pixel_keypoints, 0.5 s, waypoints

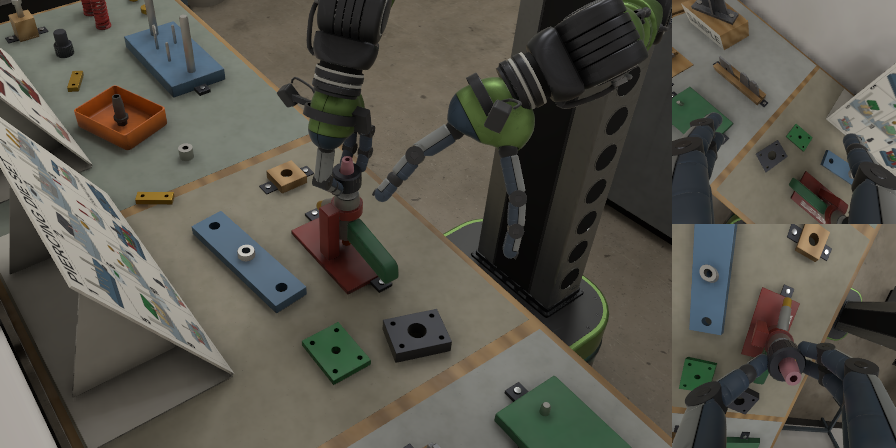R 12 -68 1053, 10 60 80, 47 -73 49, 31, tips 0 -24 144, 12 23 146, -12 25 146. L 121 -9 839, -38 91 15, -91 -40 14, 126, tips 0 75 145, 12 -74 147, -12 -74 147. Base. Camera 823, 0 -73 -69

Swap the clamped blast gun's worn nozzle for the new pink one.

R496333505501441508515414499t500526489i500478492m500475491 L656331500549447500674527500 B500500500
